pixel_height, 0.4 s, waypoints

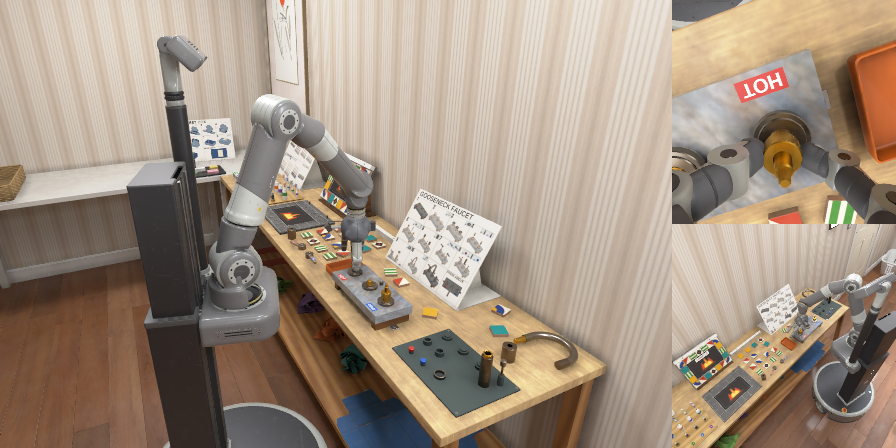R 56 720 1379, -1 100 4, -6 -4 100, 22, tips 0 -25 175, 30 106 170, 0 20 177, -30 106 170. Base. Camera 822, -1 39 92, 100 1 0

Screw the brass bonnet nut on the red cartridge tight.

R355261103500588500485t500529487i500490506m500458476r500490506 B500500500
